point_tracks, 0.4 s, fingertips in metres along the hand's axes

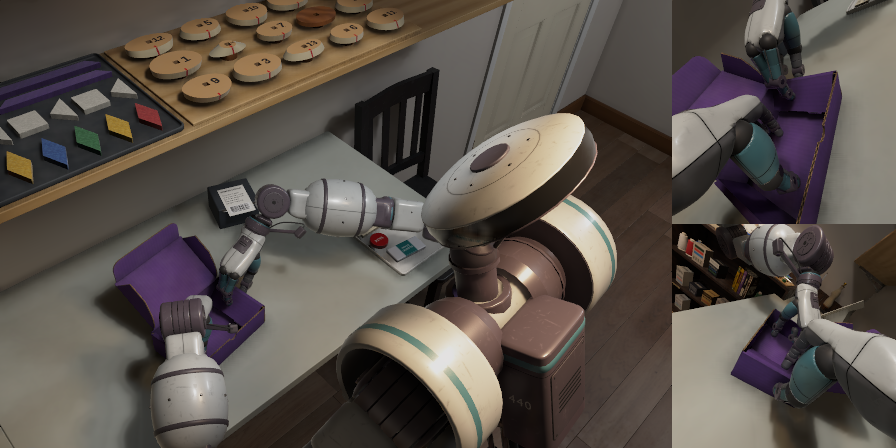R -249 175 1568, -20 81 56, -57 37 -74, 15, tips 22 34 153, 23 83 154, 9 55 87. L -320 272 1510, -9 72 69, 12 70 -71, 50, tips 21 -10 154, 22 -106 155, 9 -54 93. Base. Camera 2087, 7 -72 -69
0: (240.6, 256.0, 1.502)
1: (239.7, 290.4, 1.581)
2: (230.1, 296.7, 1.556)
3 thumb: (0.022, 0.034, 0.153)
4 index: (0.023, 0.083, 0.154)
5 middle: (0.009, 0.055, 0.087)
10: (198.0, 305.0, 1.427)
11: (200.7, 348.7, 1.485)
12: (201.6, 324.8, 1.534)
13 thumb: (0.021, -0.010, 0.154)
14 index: (0.022, -0.106, 0.155)
15 middle: (0.009, -0.054, 0.093)
base: (0.000, 0.000, 0.000)

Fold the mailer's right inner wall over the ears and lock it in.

0: (233.3, 266.9, 1.498)
1: (240.6, 293.9, 1.592)
2: (232.8, 301.1, 1.576)
3 thumb: (0.023, 0.039, 0.152)
4 index: (0.023, 0.080, 0.154)
5 middle: (0.009, 0.055, 0.088)
10: (199.1, 311.7, 1.437)
11: (202.2, 355.8, 1.495)
12: (203.1, 328.6, 1.549)
13 thumb: (0.029, -0.003, 0.154)
14 index: (0.022, -0.109, 0.155)
